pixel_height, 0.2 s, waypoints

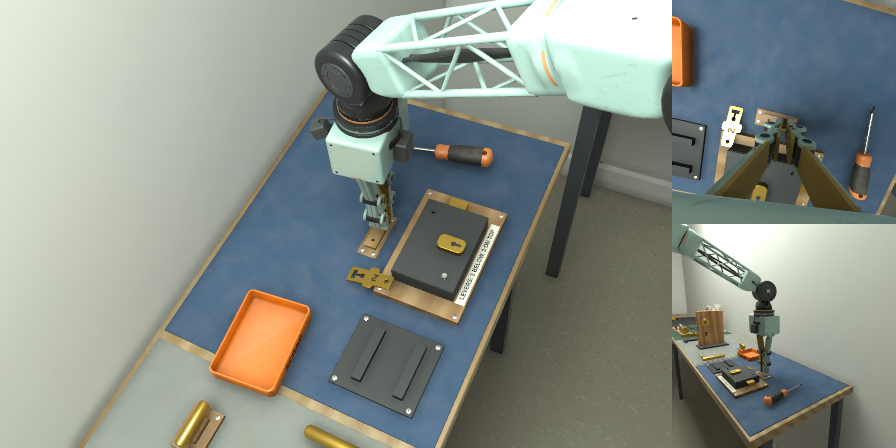R -49 947 674, 0 100 0, 37 0 93, 7. Camera 990, -11 82 57, 99 13 0

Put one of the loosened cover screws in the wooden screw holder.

R380215038500500500493
